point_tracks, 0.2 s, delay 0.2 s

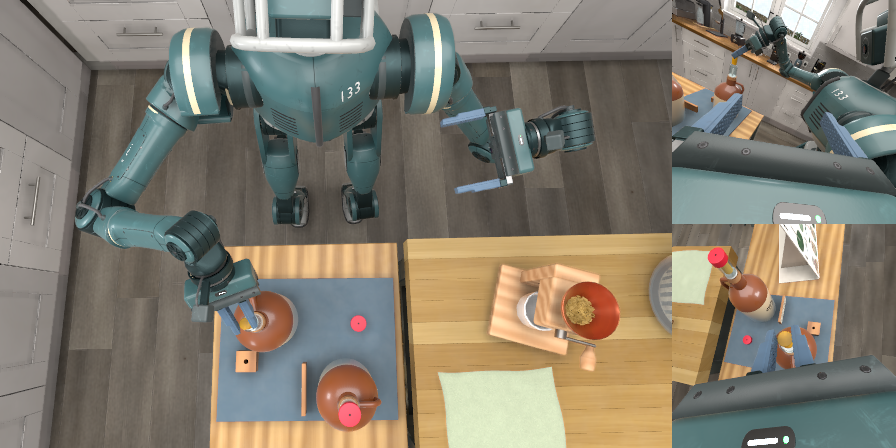R -164 177 736, 23 76 61, -94 34 -8, 21. L 210 -120 727, -98 20 2, -20 -98 3, 110. Base. Camera 1111, 0 -21 -98
0: (215.8, 276.5, 0.663)
1: (253.9, 318.3, 0.738)
2: (231.9, 326.5, 0.734)
10: (521.9, 140.5, 0.725)
11: (446.6, 118.8, 0.729)
12: (462.2, 190.8, 0.726)
base: (0.000, 0.000, 0.000)

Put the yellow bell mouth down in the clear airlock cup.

0: (220.3, 277.9, 0.690)
1: (255.5, 318.3, 0.765)
2: (236.3, 325.5, 0.762)
